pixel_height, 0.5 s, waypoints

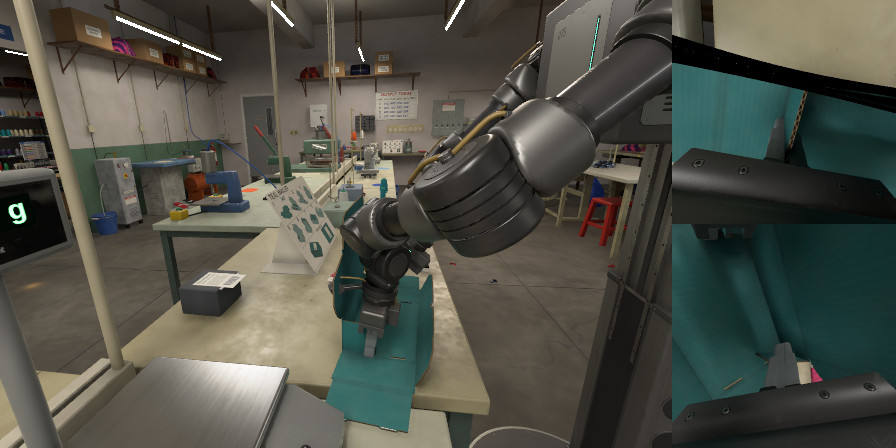R 101 360 742, -64 77 10, -72 -64 26, 0. L 58 438 567, -13 99 4, 27 0 96, 2. Base. Camera 454, -1 28 96, 100 3 0

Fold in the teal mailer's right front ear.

R381274100500500500500 L369352007500501499498 B500500500
